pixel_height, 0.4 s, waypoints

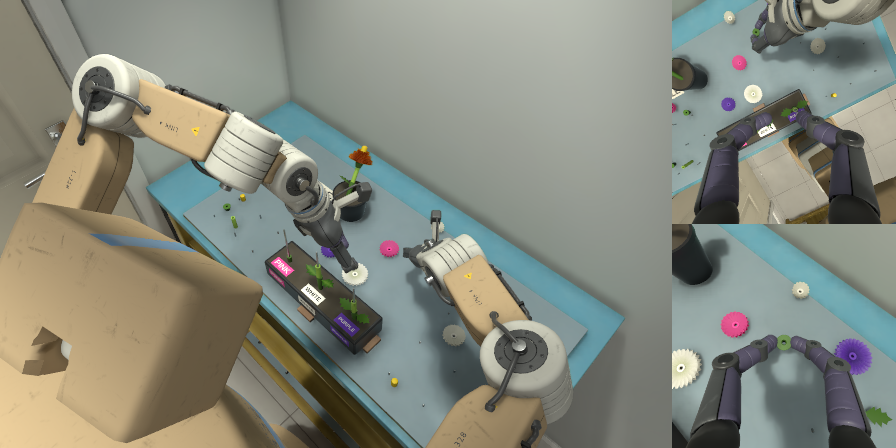R 161 847 604, 6 76 64, 100 0 -10, 13, tips 0 -15 146, 0 15 147. L -7 671 481, 33 94 11, 32 0 -95, 28, tips 0 22 146, 0 -22 146. Base. Camera 917, -3 78 63, 100 4 0

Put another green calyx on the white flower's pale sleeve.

R407256125500500500487t500506498i500492497 L329209263501493500501t500500500i500500500 B500500500
